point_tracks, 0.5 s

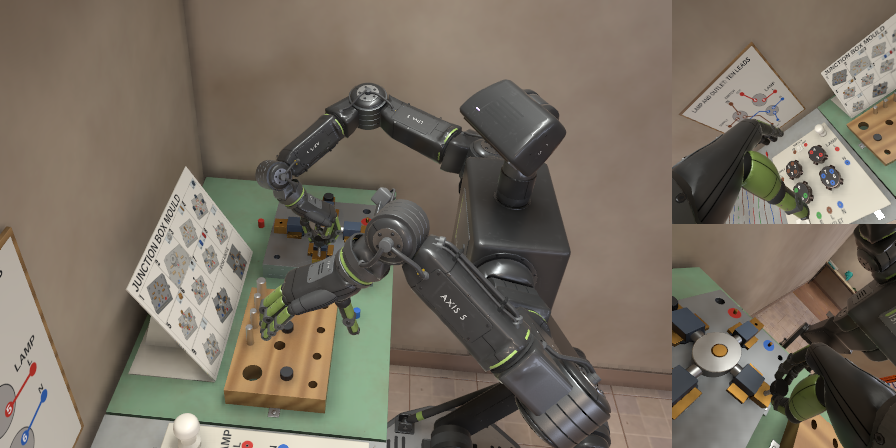R -40 33 1609, -2 79 62, 100 -2 6, 20, tips 15 29 124, 25 63 126, 5 64 125, -10 43 56, -22 42 51. L -34 142 934, -3 77 64, 99 8 -6, 96, tips 15 12 123, 21 -106 124, 4 -106 125, -13 -107 122, -28 -104 102. Base. Camera 1173, 3 -77 -63
0: (318.9, 196.8, 1.535)
1: (310.5, 236.8, 1.608)
2: (326.7, 236.5, 1.611)
3: (0.015, 0.029, 0.124)
4: (0.025, 0.063, 0.126)
5: (0.005, 0.064, 0.125)
6: (-0.010, 0.043, 0.056)
7: (-0.022, 0.042, 0.051)
10: (311.5, 260.6, 0.858)
11: (351.8, 326.6, 0.931)
12: (270.6, 319.1, 0.937)
13: (0.015, 0.012, 0.123)
14: (0.021, -0.106, 0.124)
15: (0.004, -0.106, 0.125)
16: (-0.013, -0.107, 0.122)
17: (-0.028, -0.104, 0.102)
base: (0.000, 0.000, 0.000)

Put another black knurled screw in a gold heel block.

0: (318.6, 205.2, 1.551)
1: (313.2, 244.4, 1.624)
2: (323.2, 244.2, 1.626)
3: (0.017, 0.050, 0.117)
4: (0.022, 0.052, 0.121)
5: (0.006, 0.053, 0.121)
10: (311.5, 260.6, 0.858)
11: (351.8, 326.6, 0.931)
12: (270.6, 319.2, 0.937)
